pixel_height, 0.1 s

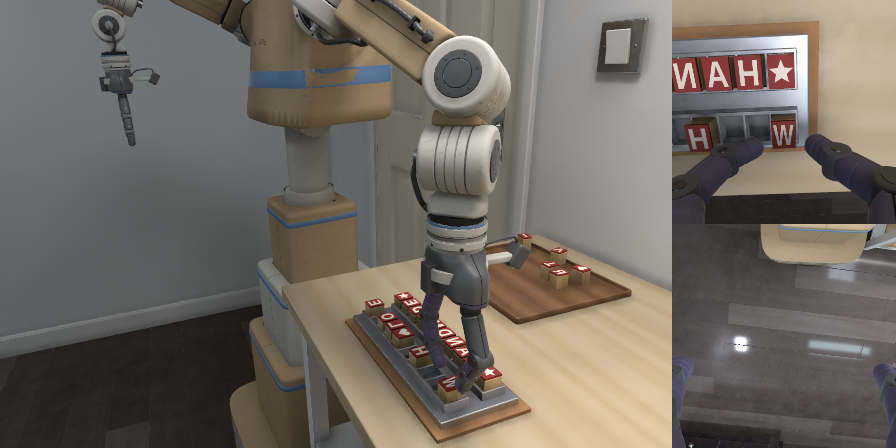R -487 144 1110, 0 100 0, 42 0 -91, 126, tips 0 -74 146, 0 74 147. L 112 330 447, 0 100 0, 34 0 -94, 29, tips 0 23 146, 0 -23 146. Base. Camera 395, -2 33 94, 100 5 0

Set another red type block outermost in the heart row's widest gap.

R129135251500500500500 L455350077500491500501t500501500 B500500500
